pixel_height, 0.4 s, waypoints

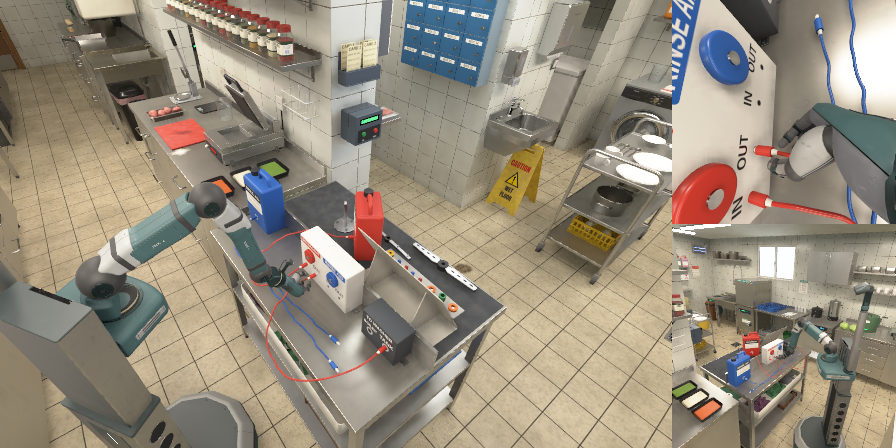R -109 1076 957, 42 38 82, 41 73 -55, 11, tips 15 28 124, 15 66 125, 6 43 74. Base. Camera 1138, 0 64 77, 100 -1 0

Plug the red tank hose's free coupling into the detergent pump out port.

R306278063500500500494t500504500i500495500m500500500 B500500500
